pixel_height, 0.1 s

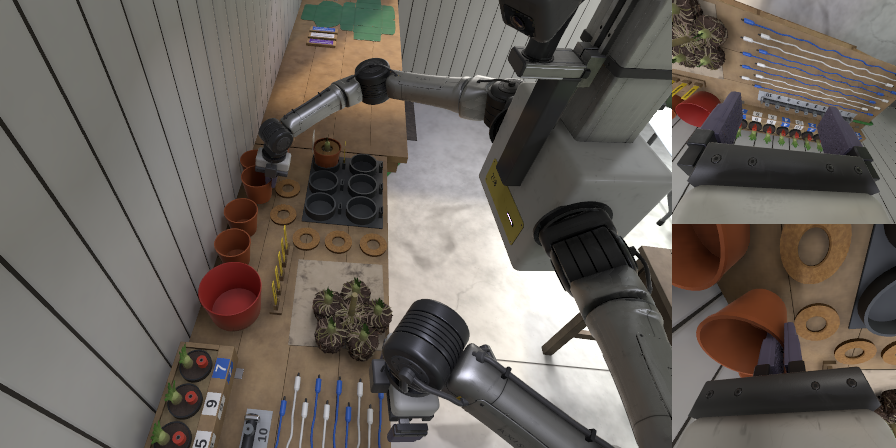R -149 854 891, -13 99 1, 99 14 -7, 6. L 122 580 180, 0 100 0, 2 0 -100, 94. Base. Camera 956, 4 76 65, 100 -6 0

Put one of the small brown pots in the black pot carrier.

R289175111500500500499 L397394376 B500500500
